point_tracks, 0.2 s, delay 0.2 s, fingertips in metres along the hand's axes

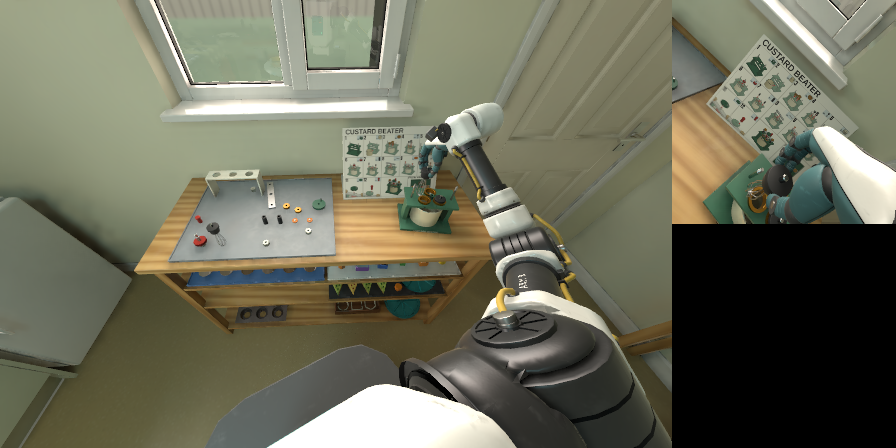R 300 -178 731, 1 67 74, -20 -72 66, 33, tips 15 22 125, 24 70 126, 6 70 125, -10 42 56, -22 42 51. Base. Head -25 48. Camera 1542, 0 -67 -74
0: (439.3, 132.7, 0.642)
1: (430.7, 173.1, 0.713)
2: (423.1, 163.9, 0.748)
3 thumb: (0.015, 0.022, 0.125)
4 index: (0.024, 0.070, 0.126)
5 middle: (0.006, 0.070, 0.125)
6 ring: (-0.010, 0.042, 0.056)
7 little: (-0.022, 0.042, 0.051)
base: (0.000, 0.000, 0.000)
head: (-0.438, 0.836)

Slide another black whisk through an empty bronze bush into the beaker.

0: (446.1, 138.7, 0.671)
1: (435.9, 175.6, 0.748)
2: (431.3, 169.0, 0.773)
3 thumb: (0.017, 0.038, 0.122)
4 index: (0.023, 0.061, 0.124)
5 middle: (0.006, 0.063, 0.123)
6 ring: (-0.011, 0.042, 0.056)
7 little: (-0.021, 0.042, 0.051)
